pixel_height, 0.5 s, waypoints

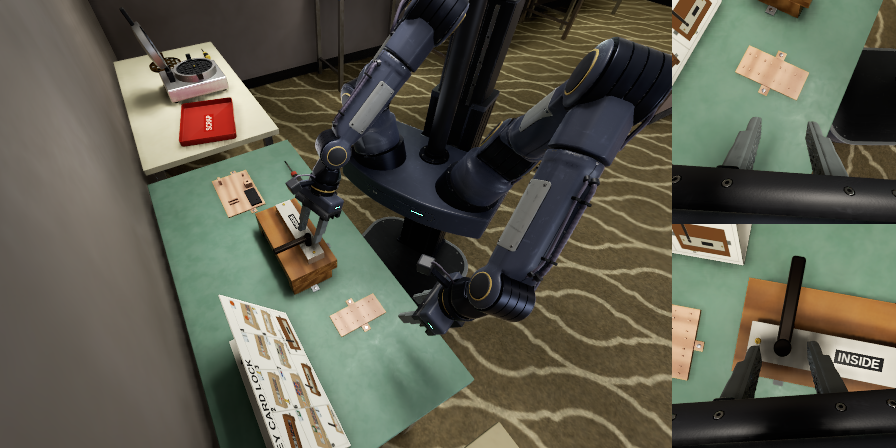R -72 647 527, -27 92 -28, -70 1 71, 45. L 149 632 312, -38 86 33, 65 0 76, 44. Base. Camera 783, -1 76 65, 100 1 0

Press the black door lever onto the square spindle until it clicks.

R307201220493451505500 L412307151500500500500 B500500500
